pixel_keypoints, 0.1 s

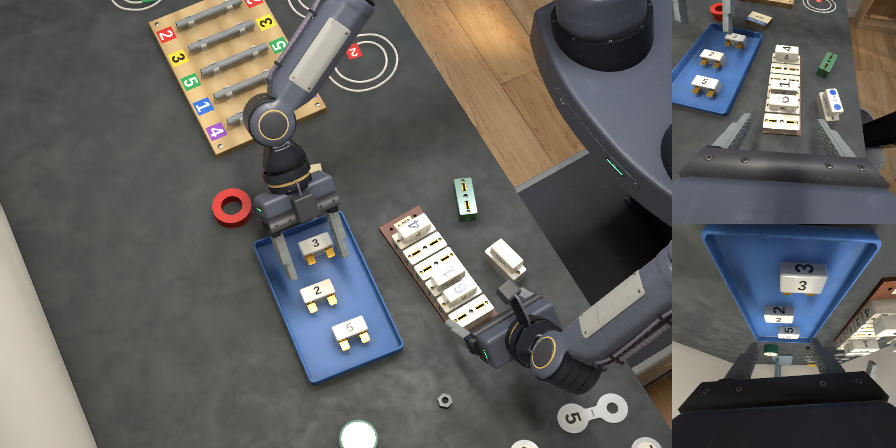R -29 53 1649, 29 90 34, 88 -39 26, 74. L 212 124 1612, -35 -22 91, 85 -47 21, 93. Camera 1575, -3 -46 -89

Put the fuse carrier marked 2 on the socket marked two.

R451460514447587512506554506 L687665500677597500613655500
